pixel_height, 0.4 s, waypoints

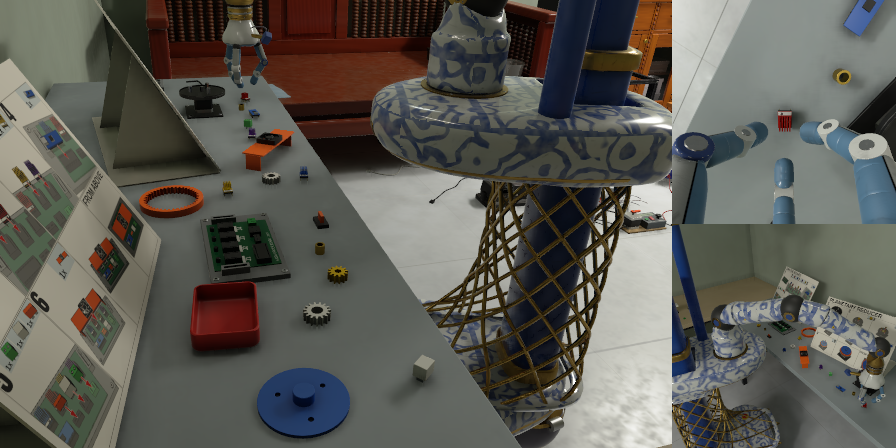R -225 372 1486, 0 100 0, -94 0 -35, 33, tips 0 -24 146, 21 12 147, -21 12 147. Base. Camera 427, 1 46 89, 100 -3 0

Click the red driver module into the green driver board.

R244092023500500498501i500500500m500500500 B500500500
